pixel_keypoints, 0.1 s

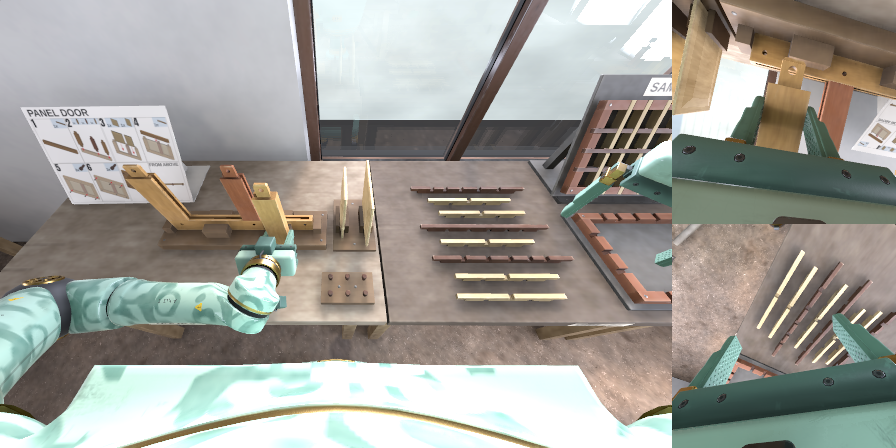R 420 11 338, 0 57 82, -71 -58 41, 110. L -136 28 542, 0 -47 88, -100 1 1, 46. Base. Head 0 55. Camera 611, 0 -57 -82

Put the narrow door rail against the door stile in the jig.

R876417499833550499728474499 L428564500431516500453516500 B498474500
